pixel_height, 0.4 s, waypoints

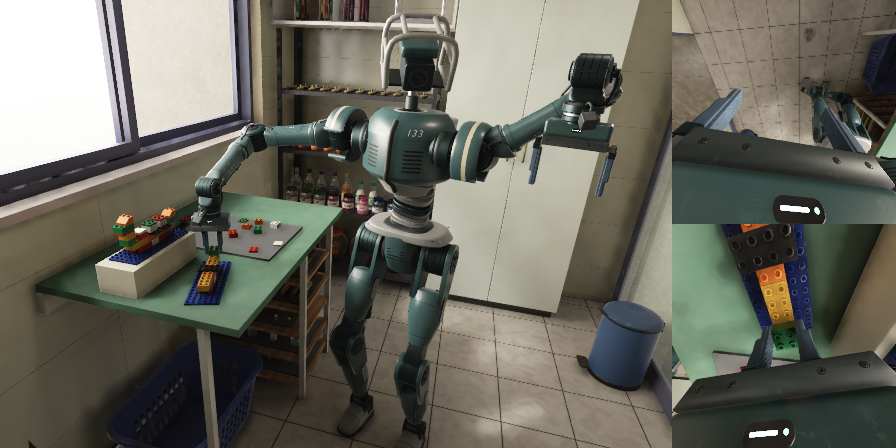R -368 610 1262, 1 100 1, -100 1 -8, 30. L 461 229 827, 0 100 0, -83 0 56, 110. Base. Camera 679, 1 37 93, 100 -4 0

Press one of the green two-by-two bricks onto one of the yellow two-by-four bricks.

R213250065500499500490 L564183451 B500500500
